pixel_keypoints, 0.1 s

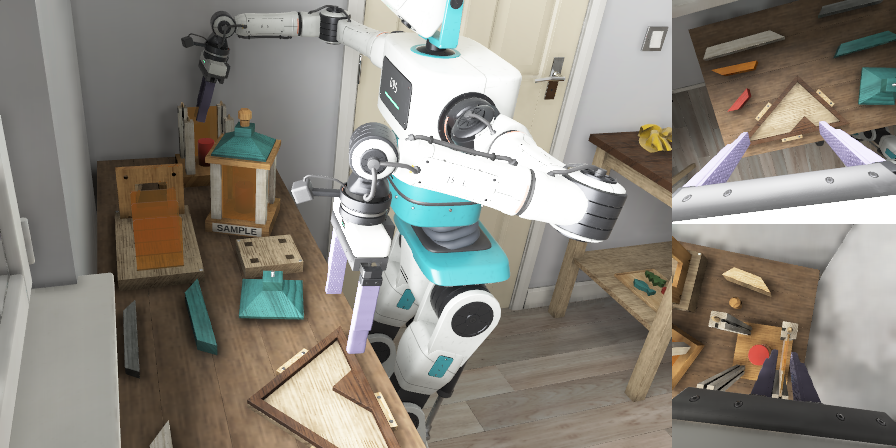R -380 -304 1808, -32 86 40, -34 -49 80, 23. L 13 131 947, -13 87 48, -22 -50 84, 128. Base. Camera 816, 8 -87 -49

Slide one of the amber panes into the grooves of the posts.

R374276500366342498363332502 L520528500 B500500500
